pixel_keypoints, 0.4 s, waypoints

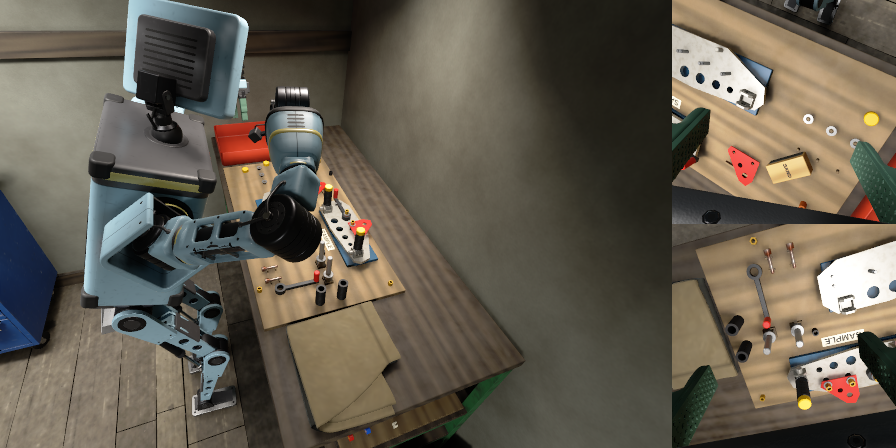R -112 -106 893, -8 74 67, -34 -65 68, 110. L -350 -393 1266, 3 92 39, -51 -32 80, 110. Base. Camera 903, 9 -74 -67

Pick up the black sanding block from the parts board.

R456374500462459500449416500 L408292418407333445415358454 B500500500
